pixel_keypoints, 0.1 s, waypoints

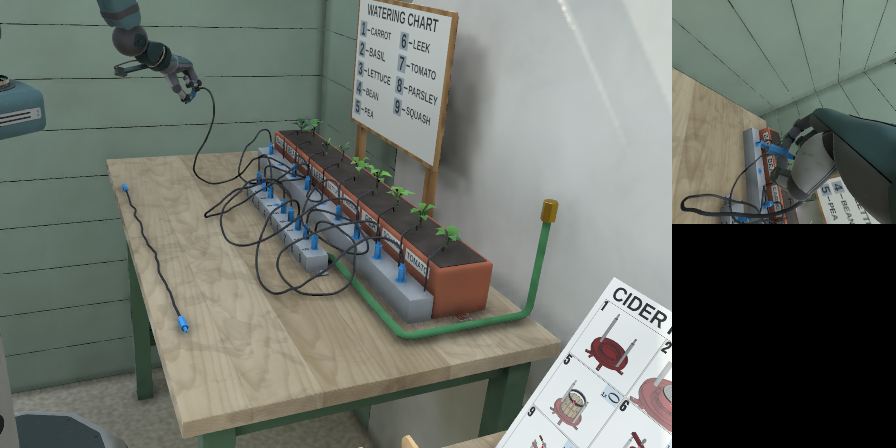R -352 -313 1614, 38 78 49, 31 -61 73, 1, tips 18 36 106, 21 59 108, 6 45 63. Base. Camera 1427, 6 -92 -39

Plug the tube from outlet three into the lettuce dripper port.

R353254487380319483383315480t502511495i500490494m500499501 B500500500
